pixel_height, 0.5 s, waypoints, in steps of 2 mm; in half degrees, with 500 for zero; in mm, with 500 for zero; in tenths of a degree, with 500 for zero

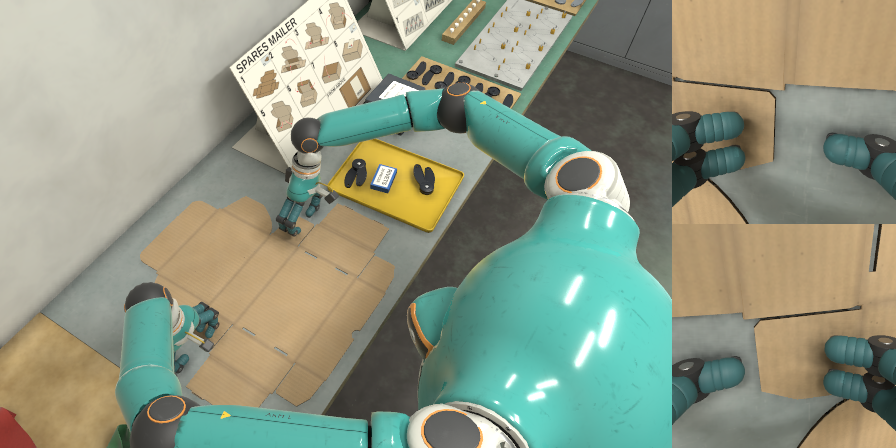R -85 1075 831, -11 98 -18, -52 -21 -82, 46, tips 0 -32 130, 12 31 131, -12 31 131. L -278 1075 531, 12 98 17, -53 21 -82, 46, tips 0 32 129, 12 -31 131, -12 -31 131. Base. Camera 1881, 0 79 61, 100 1 0

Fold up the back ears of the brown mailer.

R300224401500500500501t500499500i500501500m500501500 L196345402500500500501t500500500i500500500m500500500 B500500500
